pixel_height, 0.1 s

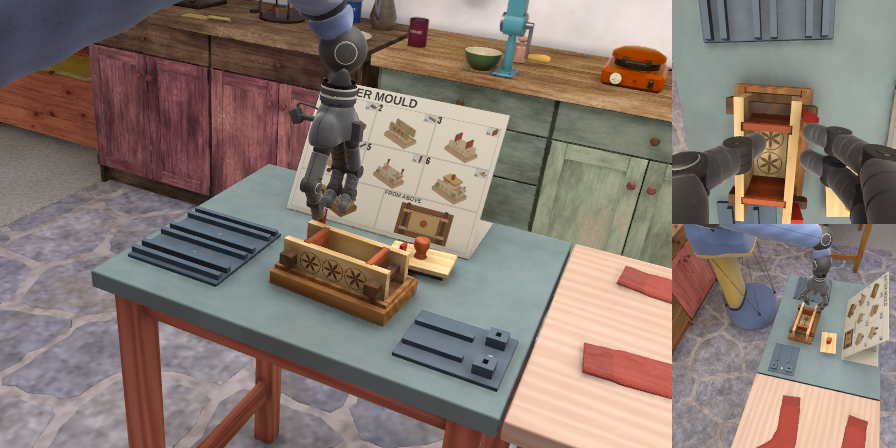R 21 514 1085, -3 100 -5, 51 6 86, 36, tips 0 -30 176, 15 28 178, -15 28 178. Base. Camera 652, 3 45 89, 100 -7 0

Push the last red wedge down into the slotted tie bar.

R322204135500500500499t500499499i500500500m500500500 B500500500
